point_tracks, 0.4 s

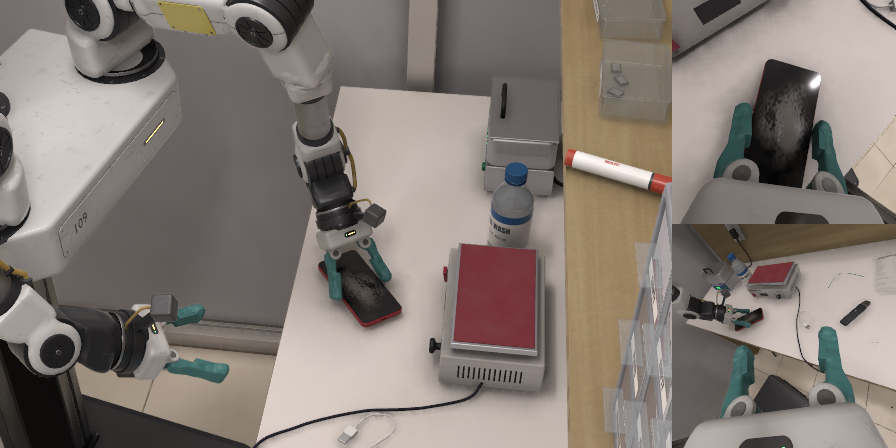R -150 136 1282, 79 8 61, 38 71 -59, 72. L 35 87 1664, 30 95 11, -88 32 -35, 67. Camera 1198, -1 -74 -67
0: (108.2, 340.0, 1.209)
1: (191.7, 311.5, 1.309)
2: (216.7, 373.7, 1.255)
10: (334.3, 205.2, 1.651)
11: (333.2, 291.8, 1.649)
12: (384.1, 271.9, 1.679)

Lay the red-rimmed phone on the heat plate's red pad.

0: (107.8, 340.0, 1.209)
1: (191.4, 311.5, 1.309)
2: (216.4, 373.7, 1.255)
10: (353.0, 182.5, 1.611)
11: (349.7, 270.0, 1.611)
12: (397.5, 255.4, 1.633)
